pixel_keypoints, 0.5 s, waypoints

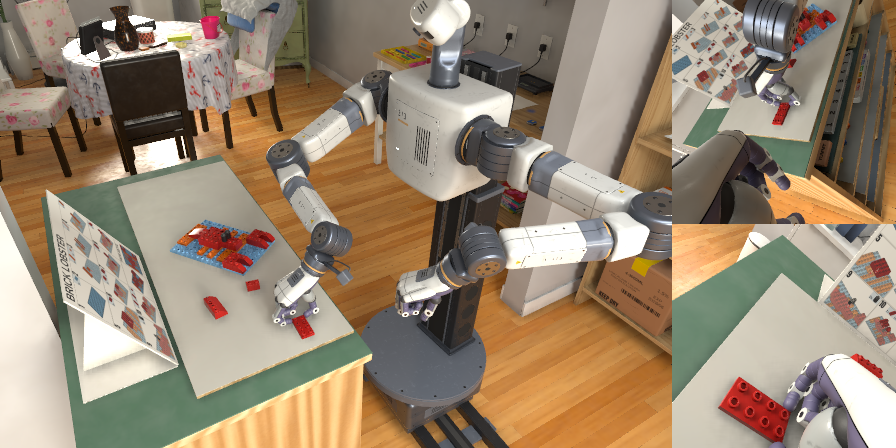R -95 228 1198, 1 82 58, -89 26 -36, 20, tips 16 19 106, 18 63 107, 6 44 74, -10 40 67, -21 39 60. L 161 182 1048, 0 81 58, 96 16 -23, 13, tips 14 -27 124, 15 -67 125, 6 -43 74, -10 -40 66, -22 -39 59. Base. Camera 888, -1 -81 -58

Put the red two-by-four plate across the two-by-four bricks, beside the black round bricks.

R457583497464638495455642500t500506499i500495498m500500496r500500496l501500497 L582564500584633500571629499t500499500i500500500m500500500r500500500l500500499 B500500500
